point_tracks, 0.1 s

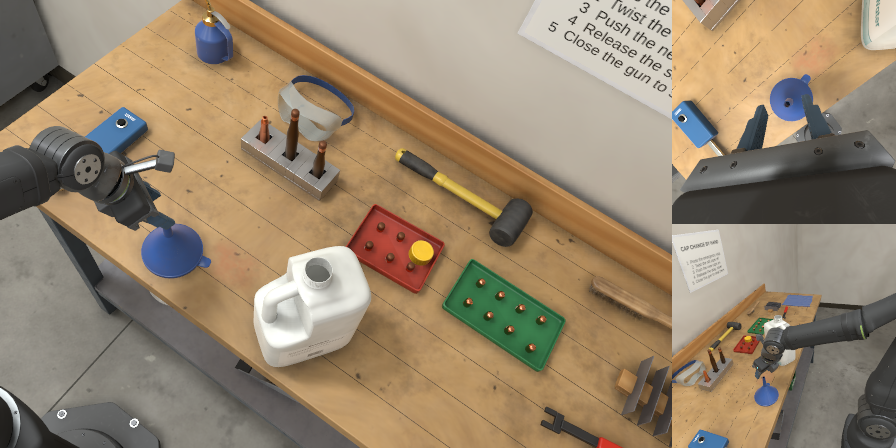R -297 -26 945, 25 26 93, 51 79 -36, 50. Camera 1009, 14 -48 -86
0: (114.4, 184.1, 0.834)
1: (150.0, 191.6, 0.958)
2: (166.4, 224.0, 0.933)

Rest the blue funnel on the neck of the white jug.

0: (115.3, 184.9, 0.836)
1: (150.6, 192.4, 0.960)
2: (167.0, 224.7, 0.935)
